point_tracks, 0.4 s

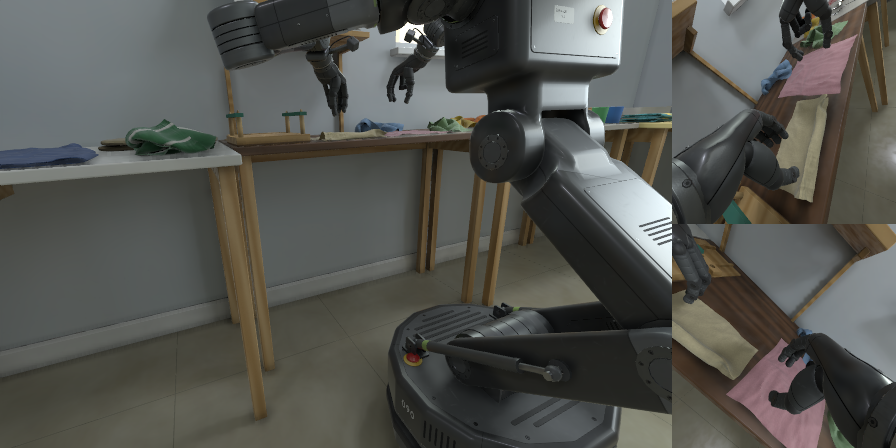R 213 -421 1062, -6 90 42, -59 -37 71, 47, tips 15 16 124, 24 78 125, 6 78 125, -10 40 66, -21 39 60. L 8 -352 976, 7 89 45, -37 45 -81, 47, tips 15 -16 124, 21 -78 125, 4 -78 125, -12 -78 122, -27 -80 110. Base. Camera 848, -3 -95 -32
0: (403.9, 57.1, 1.011)
1: (406.1, 98.3, 1.038)
2: (391.4, 96.6, 1.086)
3: (0.015, 0.016, 0.124)
4: (0.024, 0.078, 0.125)
5: (0.006, 0.078, 0.125)
6: (-0.010, 0.040, 0.066)
7: (-0.021, 0.039, 0.060)
10: (334.7, 65.5, 0.922)
11: (333.6, 110.5, 0.949)
12: (341.4, 107.2, 1.003)
13: (0.015, -0.016, 0.124)
14: (0.021, -0.078, 0.125)
15: (0.004, -0.078, 0.125)
16: (-0.012, -0.078, 0.122)
17: (-0.027, -0.080, 0.110)
base: (0.000, 0.000, 0.000)

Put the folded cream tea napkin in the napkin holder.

0: (403.9, 57.1, 1.011)
1: (406.1, 98.3, 1.038)
2: (391.4, 96.5, 1.085)
10: (338.6, 68.9, 0.951)
11: (334.7, 112.1, 0.974)
12: (346.9, 110.1, 1.022)
